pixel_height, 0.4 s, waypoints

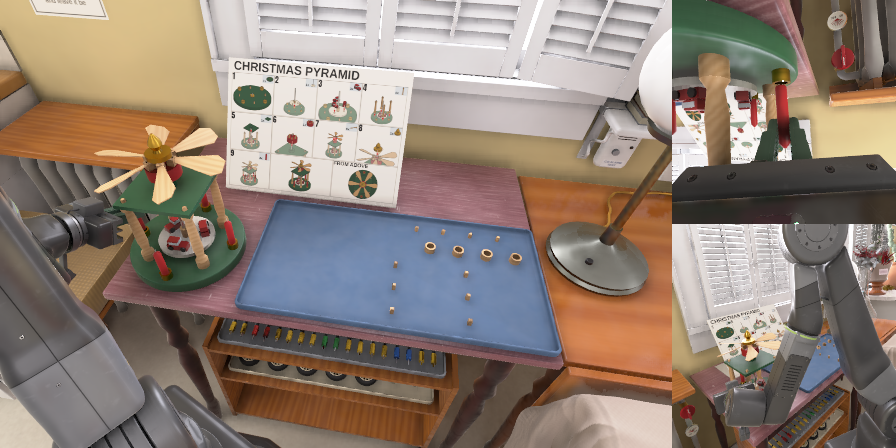R -396 550 587, 40 41 82, -90 1 43, 13. Base. Camera 643, 1 70 71, 100 -1 0

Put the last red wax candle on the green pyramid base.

R135213084500500500498 B500500500
